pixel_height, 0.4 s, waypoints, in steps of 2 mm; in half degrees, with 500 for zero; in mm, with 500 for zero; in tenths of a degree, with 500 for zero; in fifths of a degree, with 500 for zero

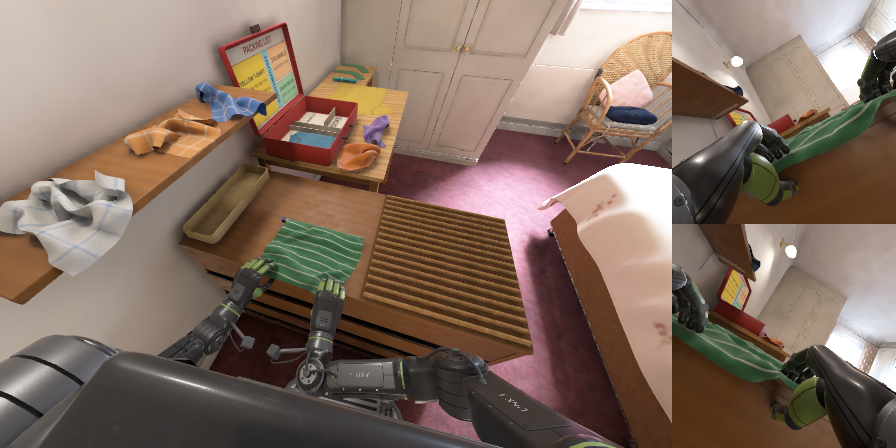R -33 631 277, 5 62 78, 19 -77 60, 34, tips 15 23 124, 21 71 125, 4 73 125, -12 72 122, -27 71 109. L -198 633 332, 43 58 70, -18 81 -56, 38, tips 15 -20 125, 21 -73 126, 4 -72 125, -12 -74 122, -27 -76 109. Base. Head 12 50. Camera 1314, 0 77 64, 100 0 0

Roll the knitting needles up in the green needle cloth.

R323289342489500503496t500501500i500500500m500498501r500499499l500502500 L272271340486500504501t500500500i500499500m499500500r500500500l500499500 B500500500 E499500
